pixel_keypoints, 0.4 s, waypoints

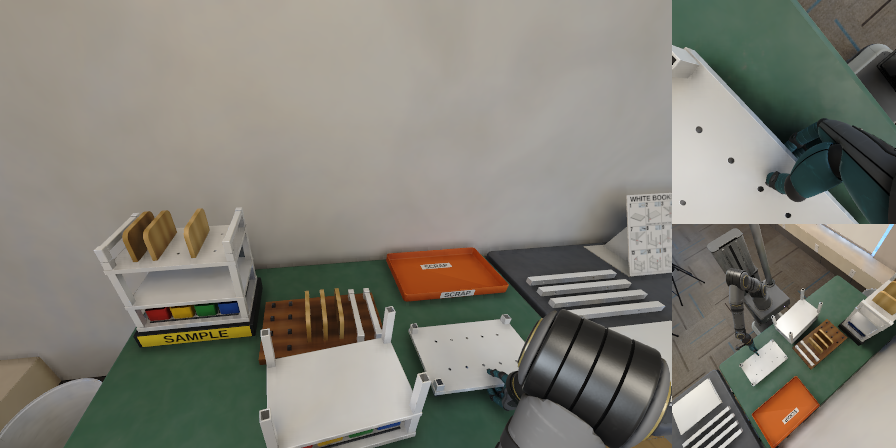R 379 374 672, -11 -8 99, 5 100 8, 8, tips 13 29 104, 19 50 105, 4 50 105. Base. Camera 1439, 0 -86 -52

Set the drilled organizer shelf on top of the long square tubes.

R693798501656716486654725493t503523490i498485493m500491495
